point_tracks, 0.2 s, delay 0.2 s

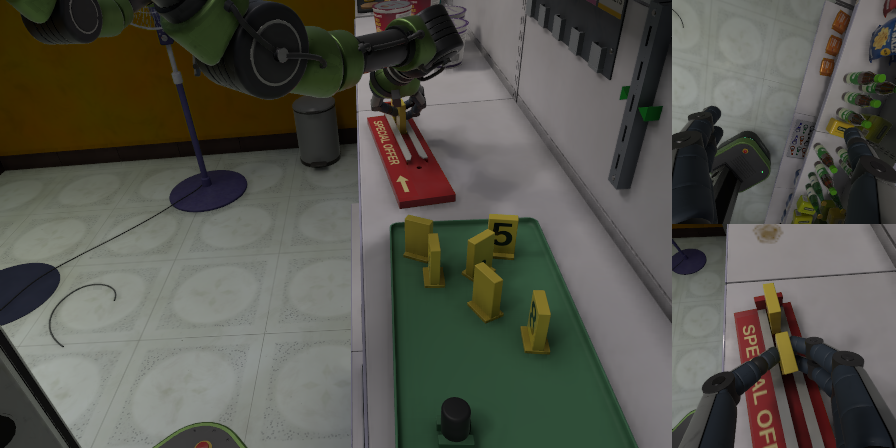R 129 -228 1021, 21 25 95, 98 -11 -18, 6, tips 0 -11 144, 12 11 146, -12 13 146. L -292 -423 1332, 18 73 66, 97 -23 -1, 126, tips 0 75 145, 12 -74 147, -12 -74 147. Base. Camera 1438, -10 -82 -57
0: (393.4, 78.3, 0.907)
1: (392.7, 110.3, 1.023)
2: (405.6, 108.3, 1.019)
3: (0.000, -0.011, 0.144)
4: (0.012, 0.011, 0.146)
5: (-0.012, 0.013, 0.146)
10: (207.6, 15.5, 1.254)
11: (250.6, 54.8, 1.331)
12: (196.4, 67.9, 1.333)
13: (0.000, 0.075, 0.145)
14: (0.012, -0.074, 0.147)
15: (-0.012, -0.074, 0.147)
base: (0.000, 0.000, 0.000)

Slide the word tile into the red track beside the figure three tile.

0: (390.6, 75.1, 0.929)
1: (391.7, 106.4, 1.044)
2: (401.5, 104.9, 1.041)
3: (0.000, -0.012, 0.144)
4: (0.012, 0.012, 0.146)
5: (-0.012, 0.014, 0.146)
10: (207.7, 15.6, 1.254)
11: (250.7, 54.8, 1.331)
12: (196.5, 68.0, 1.333)
